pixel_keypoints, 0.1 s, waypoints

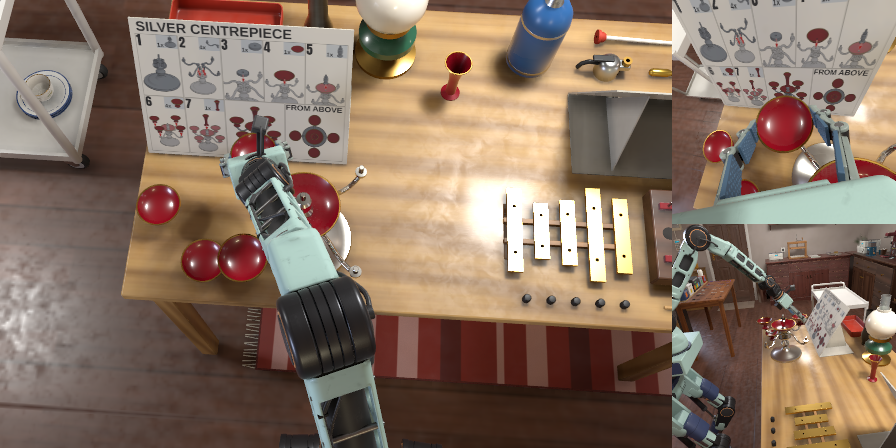R -151 -127 1330, -16 -28 95, 96 -27 9, 83. Base. Camera 1381, 1 -35 -94

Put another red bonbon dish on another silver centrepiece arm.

R421416500392406501441386500 B500500500
